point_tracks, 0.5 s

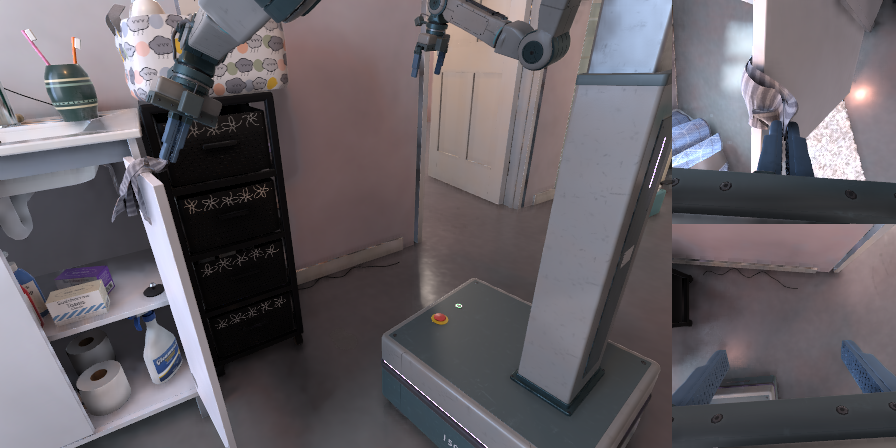R 316 -532 1253, -9 79 60, 80 -30 52, 110. L -302 -126 647, -34 93 9, 72 20 67, 3. Camera 967, -6 -90 -42
0: (434.1, 33.0, 1.181)
1: (412.6, 72.7, 1.219)
2: (437.4, 69.6, 1.287)
10: (188.5, 88.9, 0.635)
11: (174.8, 155.3, 0.655)
12: (161.5, 151.1, 0.639)

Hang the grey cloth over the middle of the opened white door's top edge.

0: (434.1, 33.0, 1.181)
1: (412.5, 72.7, 1.219)
2: (437.4, 69.7, 1.287)
10: (193.5, 98.9, 0.645)
11: (179.5, 163.9, 0.664)
12: (168.3, 160.6, 0.651)
